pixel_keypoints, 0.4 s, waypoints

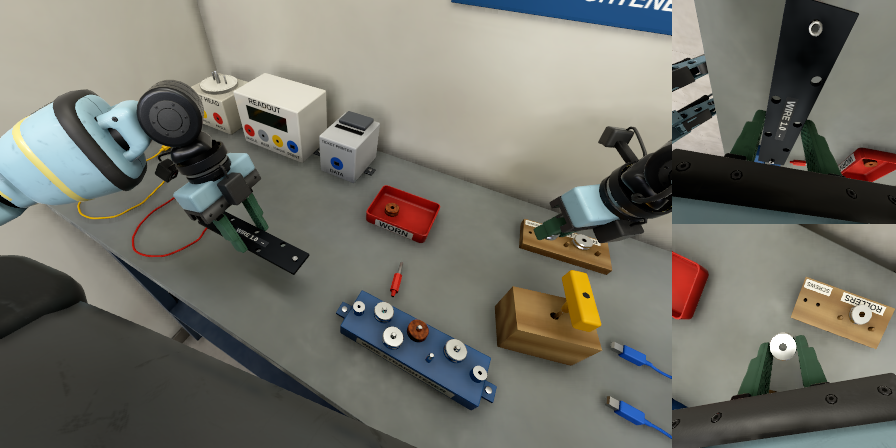R 352 11 490, -5 35 93, 99 -12 10, 28. L -142 17 503, 29 75 60, 51 -65 56, 43. Base. Camera 484, 0 -65 -76

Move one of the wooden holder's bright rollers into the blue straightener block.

R752501307674545362703549345 L375422500424498493403529506 B500500500
